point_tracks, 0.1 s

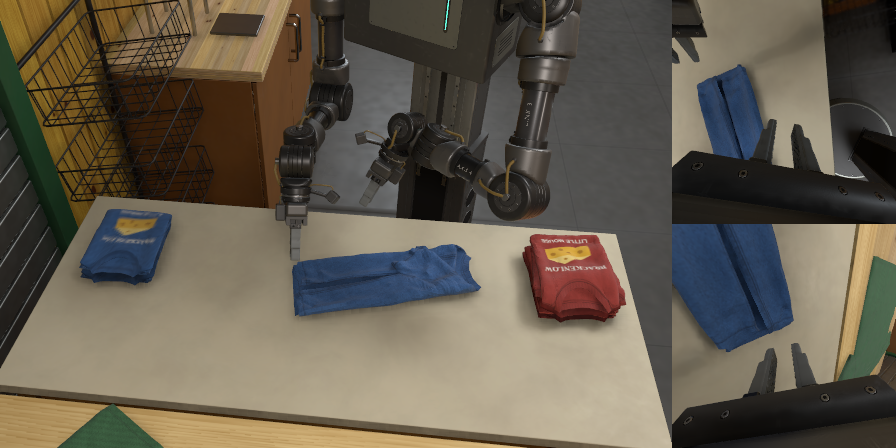R -93 67 1516, -3 99 15, 11 15 -98, 22. L 75 -62 1634, -43 76 48, 36 -35 87, 22. Base. Camera 1205, 0 -72 -69
0: (294.8, 200.1, 1.498)
1: (293.4, 250.9, 1.537)
2: (294.3, 254.6, 1.496)
10: (389.0, 158.0, 1.576)
11: (368.6, 195.1, 1.652)
12: (363.1, 200.5, 1.615)
base: (0.000, 0.000, 0.000)

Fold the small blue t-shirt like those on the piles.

0: (297.2, 201.6, 1.493)
1: (296.2, 252.6, 1.532)
2: (297.4, 256.2, 1.491)
10: (387.7, 157.6, 1.577)
11: (367.4, 194.6, 1.653)
12: (361.8, 200.0, 1.617)
base: (0.000, 0.000, -0.028)
